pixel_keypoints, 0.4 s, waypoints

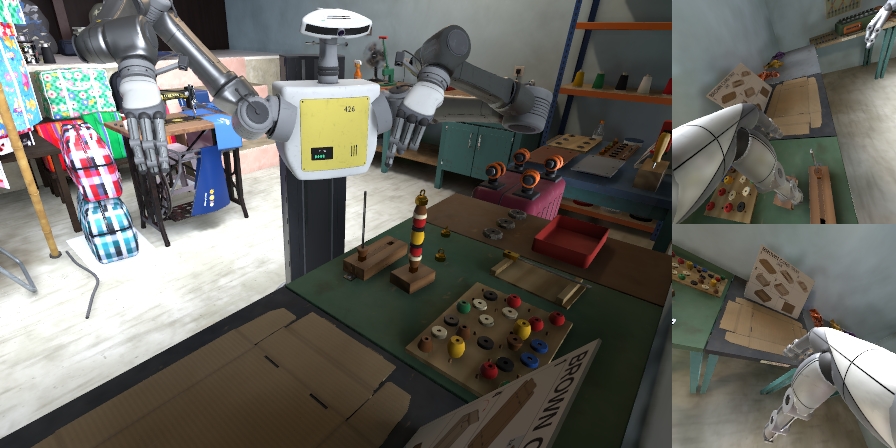R -341 -131 762, -1 89 45, 34 42 -84, 104, tips 9 -10 133, 25 112 135, 7 113 135, -11 113 131. L 122 -147 810, -26 82 50, 32 -42 85, 57, tips 10 -2 136, 16 -105 136, 7 -47 80, -11 -43 71. Base. Camera 1305, 1 -90 -44

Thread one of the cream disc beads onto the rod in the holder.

R312303500326386500324413500 L578307500562384508553401491t498512497i500492498m500500499r500500500 B500500500
